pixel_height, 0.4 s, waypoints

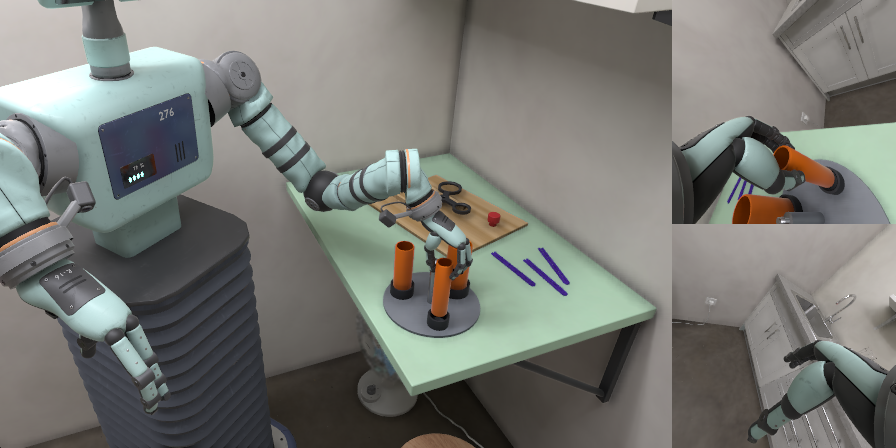R -201 363 324, 0 100 0, 84 0 -55, 81, tips 13 -10 103, 18 89 104, 3 90 105. L 194 579 750, 0 100 0, -92 0 40, 24, tips 14 -19 104, 21 -55 106, 5 -55 106. Base. Camera 721, -1 54 84, 100 1 0

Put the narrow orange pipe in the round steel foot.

R120370358500500500500 L444269141500500500486t502480495i499511497m500509496 B500500500
